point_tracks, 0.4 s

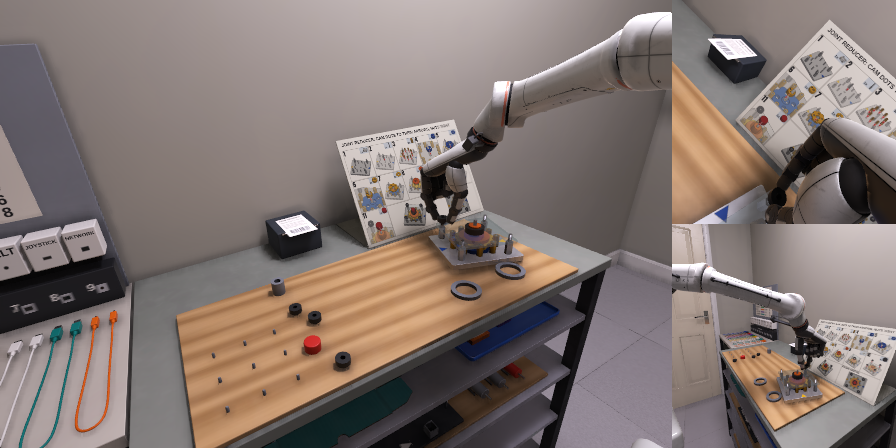R 267 -23 875, 11 91 39, -64 -23 73, 10, tips 21 45 176, 22 88 178, 9 64 89, -15 60 80, -31 60 72. Base. Camera 1257, -8 -91 -42
0: (442.3, 166.6, 0.828)
1: (447.2, 214.9, 0.864)
2: (436.9, 212.4, 0.886)
3: (0.021, 0.045, 0.176)
4: (0.022, 0.088, 0.178)
5: (0.009, 0.064, 0.089)
6: (-0.015, 0.060, 0.080)
7: (-0.031, 0.060, 0.072)
base: (0.000, 0.000, 0.000)

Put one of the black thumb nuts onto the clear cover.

0: (442.4, 167.3, 0.828)
1: (445.5, 215.1, 0.868)
2: (438.6, 213.4, 0.882)
3: (0.021, 0.045, 0.175)
4: (0.022, 0.087, 0.177)
5: (0.009, 0.064, 0.091)
6: (-0.014, 0.060, 0.081)
7: (-0.031, 0.059, 0.074)
